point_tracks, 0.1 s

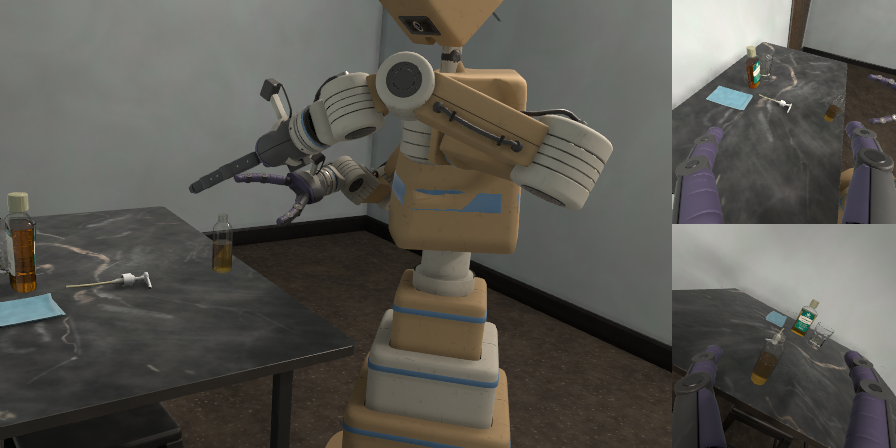R -149 -50 1359, -74 24 -63, -62 -59 51, 126, tips 0 -74 146, 0 74 147. L -144 -74 983, -70 29 66, 58 -30 75, 126, tips 0 75 146, 0 -74 147. Camera 460, 6 -96 -27
0: (306.4, 185.3, 1.435)
1: (281.7, 219.4, 1.322)
2: (240.0, 177.5, 1.397)
3: (0.000, -0.074, 0.146)
4: (0.000, 0.074, 0.147)
10: (289.9, 141.2, 0.904)
11: (268.7, 159.9, 1.038)
12: (198.5, 184.9, 0.928)
13: (0.000, 0.075, 0.146)
14: (0.000, -0.074, 0.147)

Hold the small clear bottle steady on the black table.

0: (309.4, 193.9, 1.438)
1: (284.6, 223.6, 1.320)
2: (242.4, 195.1, 1.414)
10: (289.9, 141.1, 0.905)
11: (268.7, 159.8, 1.038)
12: (198.4, 184.7, 0.928)
